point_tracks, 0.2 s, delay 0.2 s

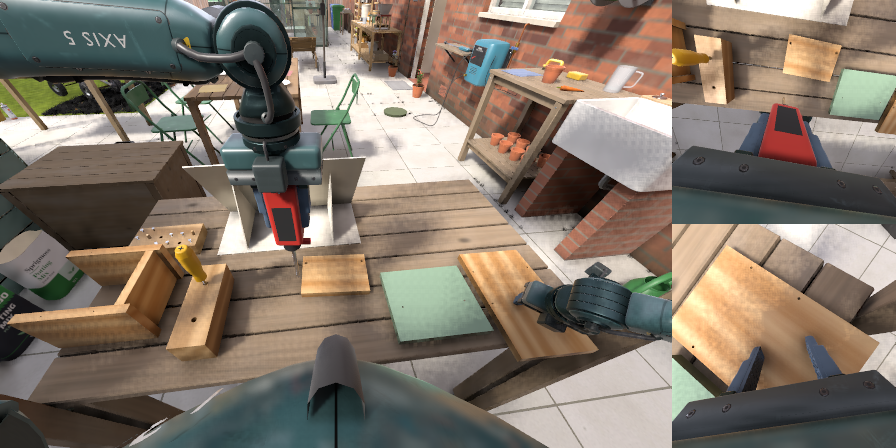R 453 192 549, 28 35 89, 81 41 -42, 59. L -72 -9 362, 1 73 69, 100 -1 0, 42. Base. Head 0 44. Camera 551, 0 -72 -69
0: (564.6, 304.9, 0.442)
1: (515.4, 298.3, 0.566)
2: (555.6, 317.8, 0.533)
10: (271.6, 139.3, 0.279)
11: (307.3, 216.5, 0.362)
12: (265.9, 216.9, 0.362)
base: (0.000, 0.000, 0.000)
head: (0.000, 0.768)

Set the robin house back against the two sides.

0: (561.7, 313.1, 0.449)
1: (513.5, 305.7, 0.573)
2: (553.4, 326.0, 0.539)
10: (274.0, 138.2, 0.279)
11: (305.5, 215.8, 0.362)
12: (270.8, 216.0, 0.362)
